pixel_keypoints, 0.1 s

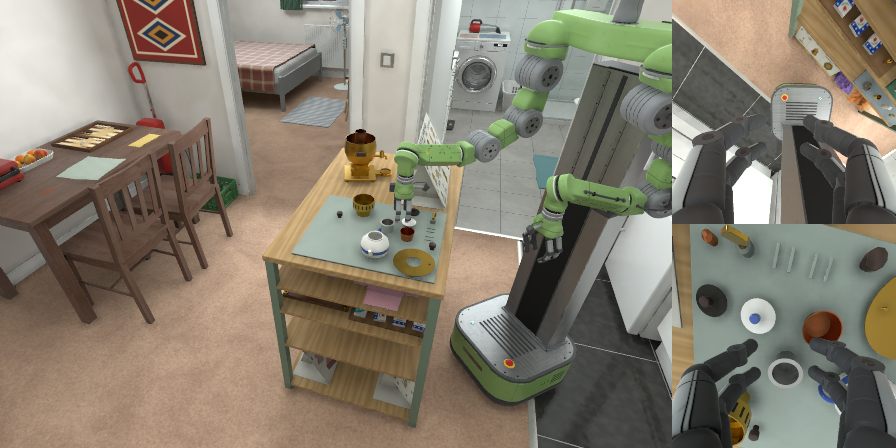R 250 -41 1498, 2 77 64, -6 64 -77, 57, tips 19 -36 146, 18 37 146, -18 37 147, -18 -37 146. L 680 97 1320, 2 81 58, -39 -53 75, 40, tips 18 28 146, 18 -28 146, -18 -28 146, -18 28 146. Base. Camera 1794, -2 -81 -58

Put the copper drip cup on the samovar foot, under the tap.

R572455487568485488570505480t500500500i500500500m500500500r500500500 L710498500694535497705548503t500500500i500500500m500500500r500500500 B500500500
